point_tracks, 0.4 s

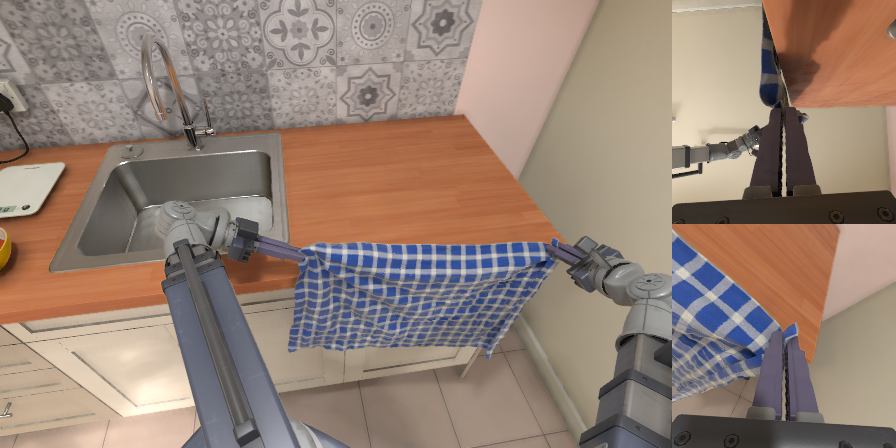R 467 50 768, -5 -26 96, 76 -63 -13, 3. L -79 63 745, 88 28 39, -12 -67 74, 3. Camera 1555, 0 -70 -72
0: (596.7, 268.0, 0.652)
1: (549.8, 250.0, 0.769)
2: (558.8, 243.4, 0.766)
10: (239.7, 238.1, 0.698)
11: (296.3, 249.5, 0.753)
12: (296.8, 257.5, 0.737)

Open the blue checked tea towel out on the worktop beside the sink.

0: (598.8, 266.7, 0.654)
1: (551.6, 247.3, 0.770)
2: (560.6, 243.9, 0.769)
10: (239.6, 238.2, 0.698)
11: (296.3, 249.2, 0.754)
12: (296.7, 257.8, 0.736)
